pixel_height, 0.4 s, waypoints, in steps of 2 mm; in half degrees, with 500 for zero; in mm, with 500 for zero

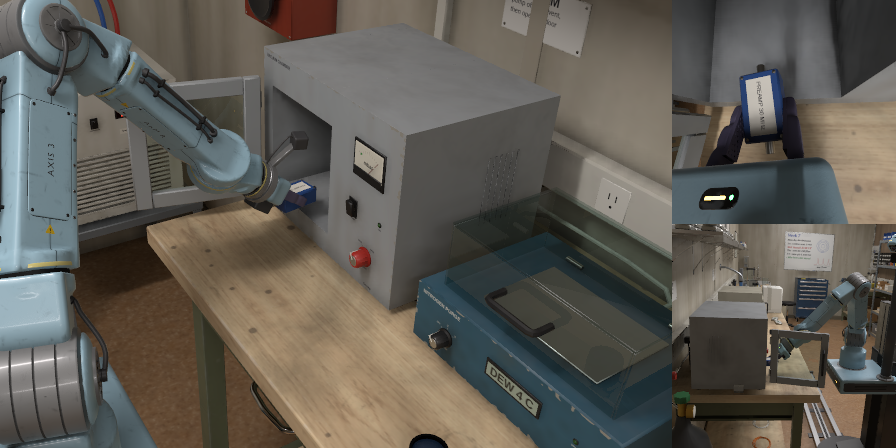R -39 655 1122, 61 61 51, 65 -1 -76, 41. Camera 1646, 2 53 85, 100 -4 0

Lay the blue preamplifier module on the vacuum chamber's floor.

R327189493500500500491
